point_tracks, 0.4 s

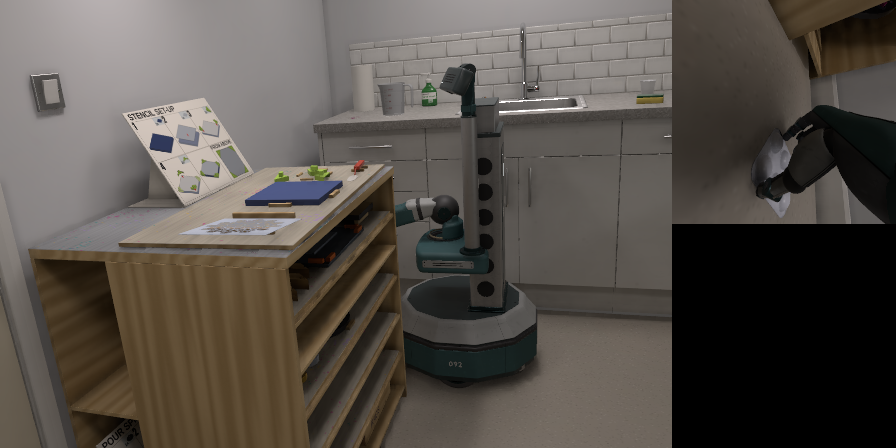R -6 527 2533, -14 71 69, -90 20 -38, 51, tips 15 0 124, 15 88 126, 6 44 69. Base. Camera 1227, -9 -96 -28
0: (337.5, 330.3, 2.450)
1: (341.0, 344.4, 2.547)
2: (326.1, 349.0, 2.520)
3: (0.015, 0.000, 0.124)
4: (0.015, 0.088, 0.126)
5: (0.006, 0.044, 0.069)
base: (0.000, 0.000, 0.000)

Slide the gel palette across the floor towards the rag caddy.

0: (337.2, 327.0, 2.446)
1: (339.4, 341.7, 2.540)
2: (327.2, 345.4, 2.518)
3: (0.016, 0.010, 0.125)
4: (0.015, 0.078, 0.125)
